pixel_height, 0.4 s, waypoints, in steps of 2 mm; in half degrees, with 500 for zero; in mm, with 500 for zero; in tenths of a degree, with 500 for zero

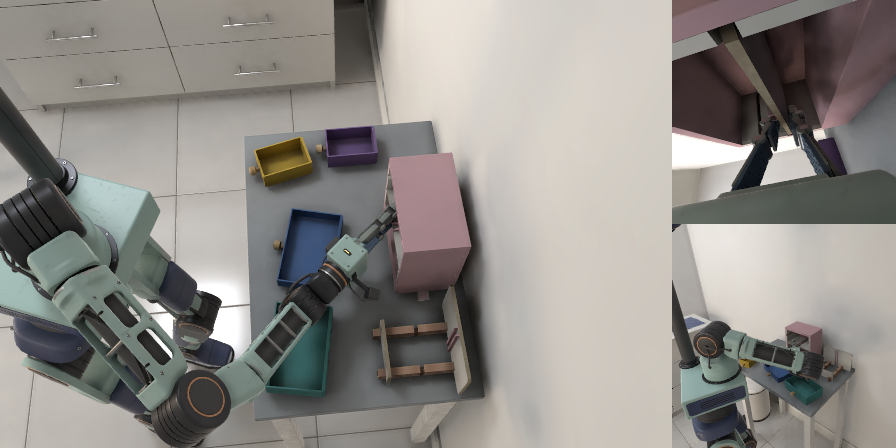R 111 1186 616, 67 -1 74, 1 100 0, 18. Base. Camera 2073, -1 90 44, 100 1 0

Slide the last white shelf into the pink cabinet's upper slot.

R363196443473460475499 B500500500
